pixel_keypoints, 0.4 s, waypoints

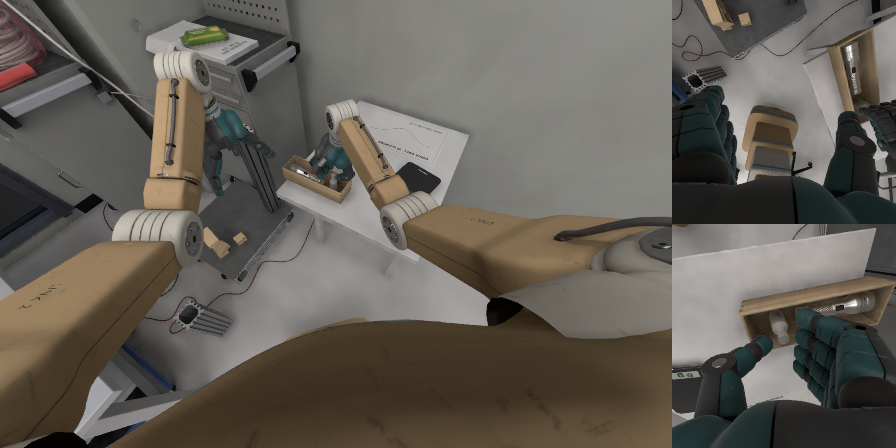R -7 -196 838, -9 31 95, -77 -62 13, 32, tips 0 -30 180, 43 27 183, 14 27 183, -14 27 183, -43 27 183. L -287 -176 678, 5 46 89, 83 -52 22, 156, tips 0 97 180, 43 -93 183, 14 -93 183, -14 -93 183, -43 -93 183. Camera 730, 0 -52 -85

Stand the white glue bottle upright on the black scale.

R500396515500429515493419512t500514496i500494499m500494499r500494499l500494499
